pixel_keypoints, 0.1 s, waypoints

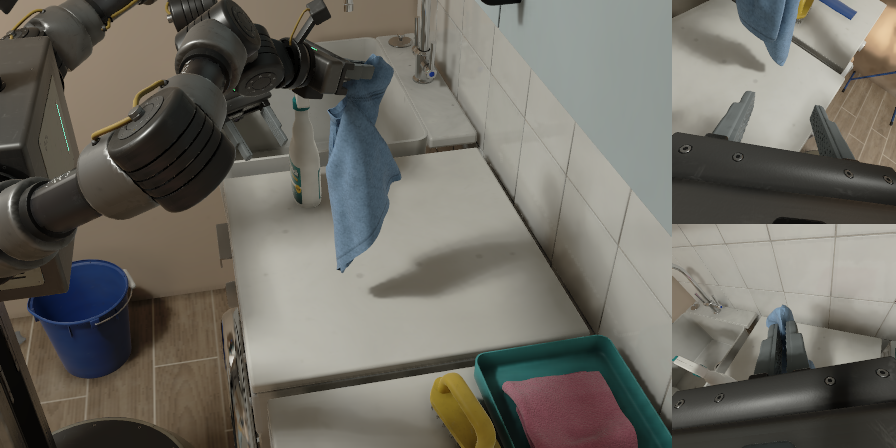R 39 -231 1242, 73 -7 68, 63 46 -63, 7. L -127 -139 1461, 52 84 -17, -79 39 -48, 64. Base. Camera 995, -3 -80 -61

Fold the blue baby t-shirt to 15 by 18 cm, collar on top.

R464261500518263500532275498 L394299500408394500447369500 B500500500
